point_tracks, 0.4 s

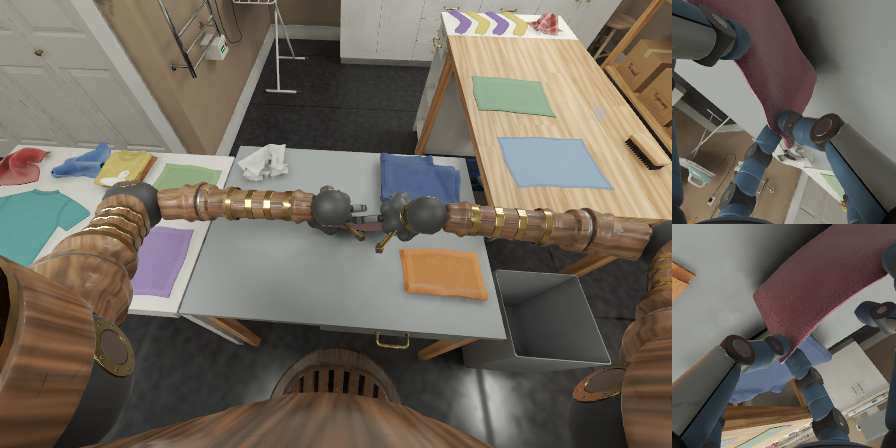R 173 -22 865, -6 -2 100, -9 -100 -2, 0, tips 0 -5 178, 116 0 177, 0 15 179, -115 0 177. L -27 -39 873, -6 -2 100, 9 100 2, 1, tips 0 5 179, 116 0 177, 1 -15 180, -115 0 177. Base. Head 5 58. Camera 1673, 0 -53 -85
0: (402.2, 215.5, 0.745)
1: (390.8, 219.2, 0.865)
2: (390.2, 212.7, 0.865)
3: (0.000, -0.005, 0.178)
4: (0.116, 0.000, 0.177)
5: (0.000, 0.015, 0.179)
6: (-0.115, 0.000, 0.177)
10: (327.8, 209.4, 0.753)
11: (326.8, 213.8, 0.873)
12: (326.3, 207.3, 0.873)
13: (0.000, 0.005, 0.179)
14: (0.116, 0.000, 0.177)
15: (0.001, -0.015, 0.180)
16: (-0.115, 0.000, 0.177)
base: (0.000, 0.000, 0.000)
head: (0.087, 1.013)

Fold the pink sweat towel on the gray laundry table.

0: (401.9, 229.8, 0.732)
1: (390.5, 231.6, 0.852)
2: (389.9, 225.1, 0.852)
3: (0.000, 0.026, 0.153)
4: (0.116, 0.000, 0.176)
5: (0.000, -0.031, 0.141)
10: (326.6, 223.6, 0.740)
11: (325.7, 226.1, 0.860)
12: (325.2, 219.7, 0.860)
13: (0.000, -0.028, 0.153)
14: (0.117, 0.000, 0.177)
15: (0.000, 0.033, 0.141)
head: (0.085, 1.013)
